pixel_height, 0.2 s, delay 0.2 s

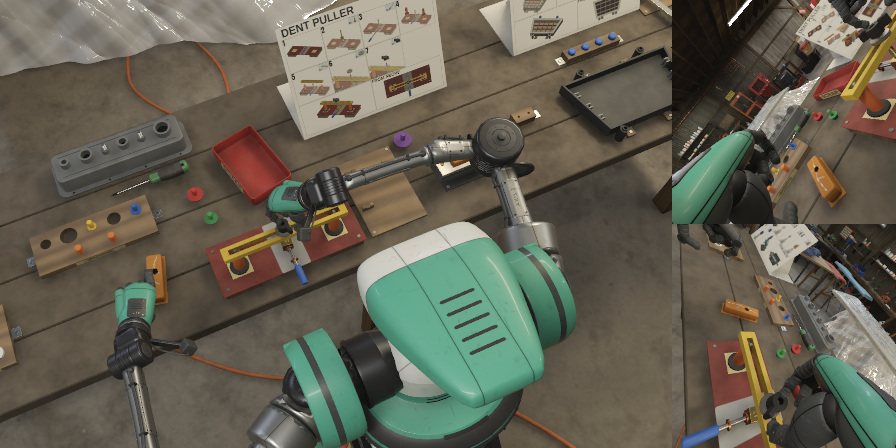R -112 1347 688, 2 100 -1, -93 2 37, 17, tips 15 24 124, 16 69 125, 6 43 74, -10 40 66, -21 39 59. L -398 1359 515, -21 92 34, -1 35 -94, 30, tips 16 -16 107, 16 -78 108, 6 -44 74, -10 -41 66, -21 -39 60. Base. Camera 1519, 0 89 45, 100 0 0

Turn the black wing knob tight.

R283221154500479501501t500500500i499501500m500500500r500500500l500500500 L146300159500500500501t500500500i500500500m500500500r500500500l500500500 B500500500
